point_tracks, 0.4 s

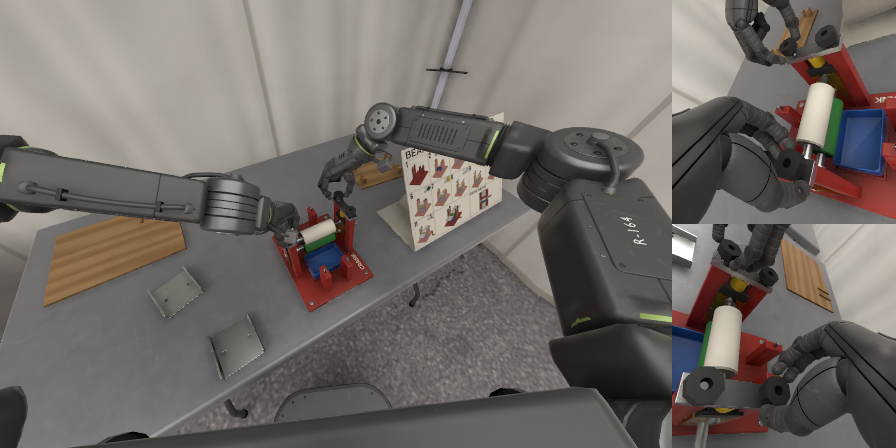R 4 -76 583, 1 64 77, -100 2 0, 29, tips 12 18 104, 20 59 105, 5 61 105, -8 33 55, -18 33 49. L -103 27 499, 0 66 75, -26 73 -64, 29, tips 13 -18 104, 20 -59 105, 5 -59 105, -8 -34 55, -18 -33 50. Base. Camera 1330, 0 -64 -77
0: (336.6, 151.4, 0.491)
1: (346.5, 193.0, 0.583)
2: (327.1, 193.3, 0.583)
3: (0.012, 0.018, 0.104)
4: (0.020, 0.059, 0.105)
5: (0.005, 0.061, 0.105)
6: (-0.008, 0.033, 0.055)
7: (-0.018, 0.033, 0.049)
10: (277.2, 193.4, 0.409)
11: (282.8, 244.0, 0.484)
12: (291.6, 227.0, 0.515)
13: (0.013, -0.018, 0.104)
14: (0.020, -0.059, 0.105)
15: (0.005, -0.059, 0.105)
16: (-0.008, -0.034, 0.055)
17: (-0.018, -0.033, 0.050)
base: (0.000, 0.000, 0.000)

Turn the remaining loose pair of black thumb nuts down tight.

0: (337.3, 151.3, 0.492)
1: (344.9, 191.5, 0.587)
2: (328.9, 194.8, 0.580)
3: (0.013, 0.021, 0.105)
4: (0.020, 0.055, 0.106)
5: (0.005, 0.057, 0.105)
10: (277.2, 192.9, 0.407)
11: (288.0, 241.0, 0.487)
12: (287.7, 227.3, 0.511)
13: (0.013, -0.023, 0.104)
14: (0.020, -0.055, 0.105)
15: (0.005, -0.055, 0.105)
16: (-0.008, -0.033, 0.055)
17: (-0.018, -0.033, 0.049)
